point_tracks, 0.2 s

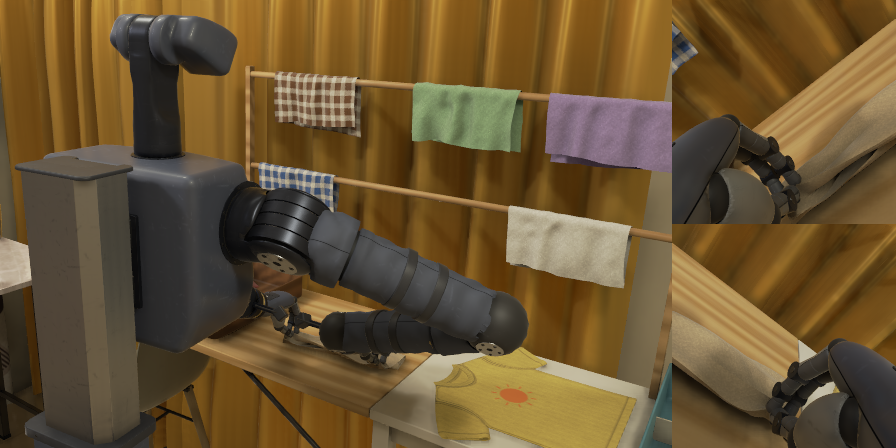R 84 283 1363, 19 79 58, 52 -58 62, 0, tips 17 47 121, 23 54 124, 6 56 124, -10 43 56, -22 42 51. L -103 242 1480, 19 79 58, -52 59 -62, 0, tips 17 -45 122, 23 -58 125, 5 -54 123, -10 -43 56, -22 -42 51. Base. Camera 680, 4 -96 -28
0: (366.4, 318.9, 1.293)
1: (373.4, 363.2, 1.357)
2: (378.0, 356.3, 1.369)
3: (0.017, 0.047, 0.121)
4: (0.023, 0.054, 0.124)
5: (0.006, 0.056, 0.124)
6: (-0.010, 0.043, 0.056)
7: (-0.022, 0.042, 0.051)
10: (276.3, 291.7, 1.410)
11: (286.8, 333.6, 1.474)
12: (291.8, 327.5, 1.486)
13: (0.017, -0.045, 0.122)
14: (0.023, -0.058, 0.125)
15: (0.005, -0.054, 0.123)
16: (-0.010, -0.043, 0.056)
17: (-0.022, -0.042, 0.051)
base: (0.000, 0.000, 0.000)

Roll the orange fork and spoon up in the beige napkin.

0: (366.4, 318.8, 1.293)
1: (372.6, 364.1, 1.355)
2: (377.3, 357.4, 1.368)
3: (0.016, 0.041, 0.123)
4: (0.023, 0.058, 0.125)
5: (0.006, 0.058, 0.125)
6: (-0.010, 0.040, 0.062)
7: (-0.022, 0.041, 0.054)
10: (276.4, 291.6, 1.410)
11: (285.9, 334.4, 1.472)
12: (291.0, 328.5, 1.485)
13: (0.016, -0.040, 0.122)
14: (0.023, -0.058, 0.124)
15: (0.006, -0.058, 0.124)
16: (-0.010, -0.042, 0.060)
17: (-0.021, -0.041, 0.054)
